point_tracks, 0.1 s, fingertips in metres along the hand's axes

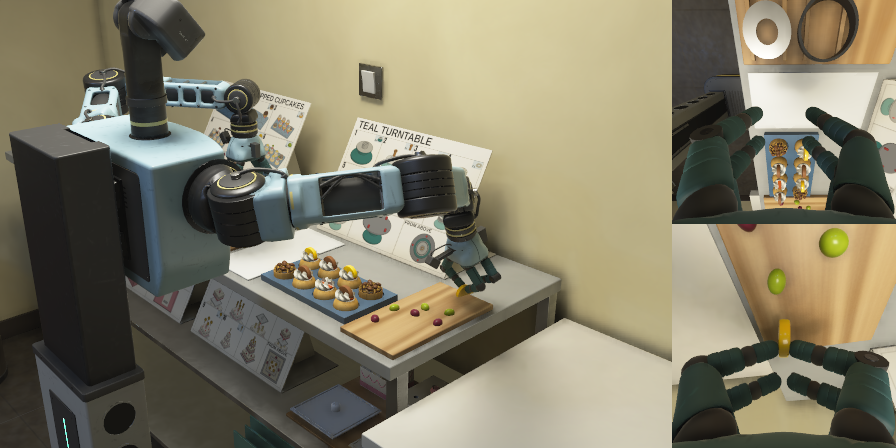R 277 131 1610, 25 84 49, -52 -31 79, 7, tips 19 -11 109, 19 11 109, -19 10 108, -19 -10 108. L -201 -74 1819, 1 93 37, 76 -25 60, 43, tips 19 30 131, 19 -30 131, -19 -30 131, -19 29 131. Base. Camera 774, -1 -93 -37
0: (462.2, 238.9, 1.551)
1: (476.7, 290.5, 1.599)
2: (468.0, 285.5, 1.620)
3 thumb: (0.019, -0.011, 0.109)
4 index: (0.019, 0.011, 0.109)
5 middle: (-0.019, 0.010, 0.108)
6 ring: (-0.019, -0.010, 0.108)
10: (243.9, 139.8, 1.774)
11: (258.2, 187.5, 1.838)
12: (235.2, 193.9, 1.800)
13 thumb: (0.019, 0.030, 0.131)
14 index: (0.019, -0.030, 0.131)
15 middle: (-0.019, -0.030, 0.131)
16 ring: (-0.019, 0.029, 0.131)
base: (0.000, 0.000, 0.000)

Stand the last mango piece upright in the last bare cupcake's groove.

0: (429.7, 232.4, 1.551)
1: (441.1, 281.1, 1.613)
2: (430.9, 278.3, 1.625)
3 thumb: (0.019, -0.009, 0.109)
4 index: (0.019, 0.010, 0.108)
6 ring: (-0.019, -0.009, 0.108)
10: (243.7, 139.8, 1.774)
11: (258.0, 187.5, 1.838)
12: (235.1, 193.9, 1.800)
15 middle: (-0.019, -0.029, 0.131)
